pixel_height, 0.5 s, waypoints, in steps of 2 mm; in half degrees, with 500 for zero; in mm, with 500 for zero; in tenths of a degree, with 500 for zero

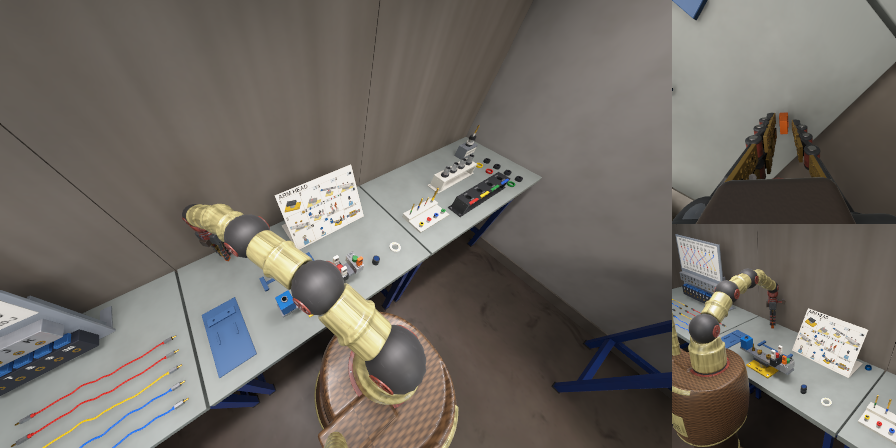R -523 916 551, 0 100 0, -97 0 23, 25. Base. Camera 1822, 1 78 62, 100 -1 0

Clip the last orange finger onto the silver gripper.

R224254448500499501475 B500500500
